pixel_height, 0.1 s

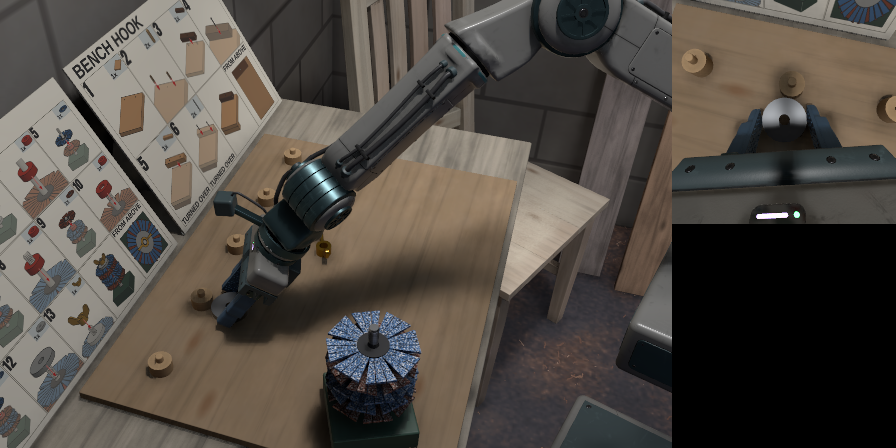R -140 738 707, -55 83 0, -1 -1 100, 51. Base. Camera 767, 0 65 76, 100 -1 0

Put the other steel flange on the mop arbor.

R229297035500500500490 B500500500
